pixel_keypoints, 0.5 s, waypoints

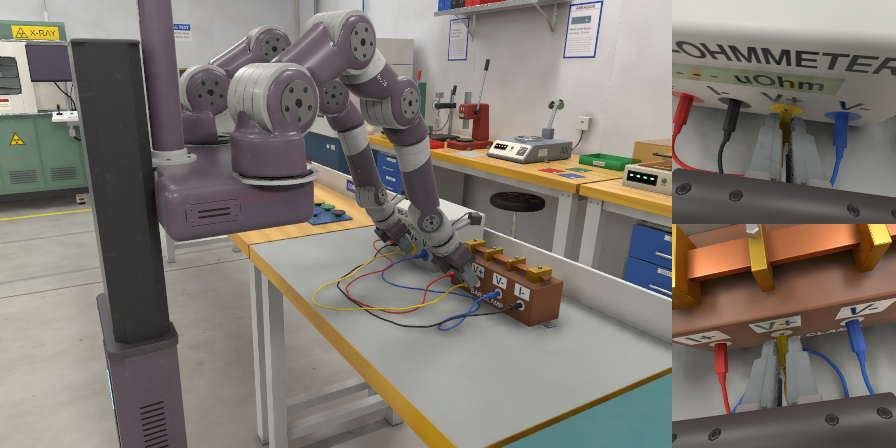R 312 130 1180, 55 67 50, 45 27 -85, 11. L 195 63 1399, 48 61 63, 45 45 -77, 11. Base. Camera 526, 0 -96 -30

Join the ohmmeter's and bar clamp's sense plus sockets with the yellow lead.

R613531506632576502638581510 L554493505575533508570528502 B500500500
